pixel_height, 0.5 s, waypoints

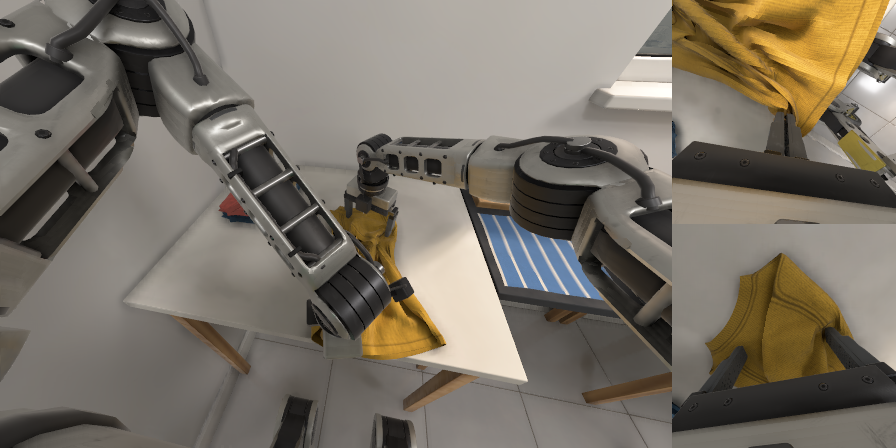R 86 421 435, 3 100 7, 81 2 -58, 110. L -3 399 165, -8 96 28, 6 29 -96, 2. Base. Camera 438, 0 70 71, 100 0 0

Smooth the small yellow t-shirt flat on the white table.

R367222014501500501499 L319307043489470494498 B500500500
